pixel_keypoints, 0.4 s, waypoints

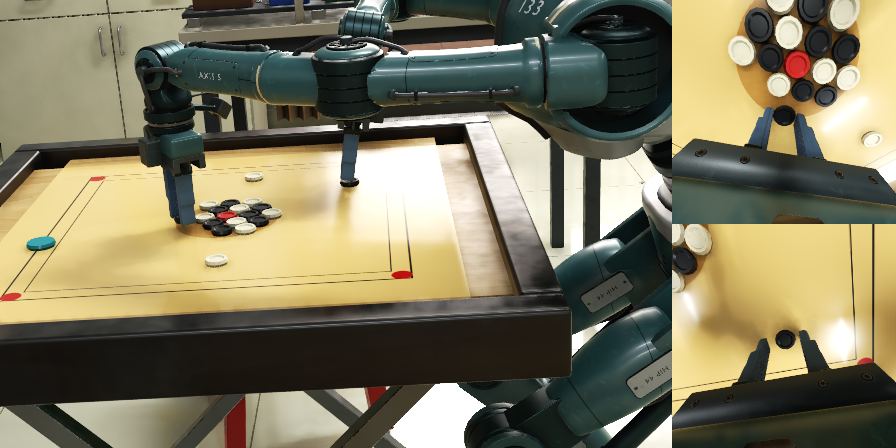R 18 -87 1715, -10 94 33, 2 -33 94, 42. L -216 -17 1574, 7 94 33, 48 26 -84, 30. Base. Camera 527, -7 -94 -34

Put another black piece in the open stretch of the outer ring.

R519305501511428501511411501 L338363501354492502342479500
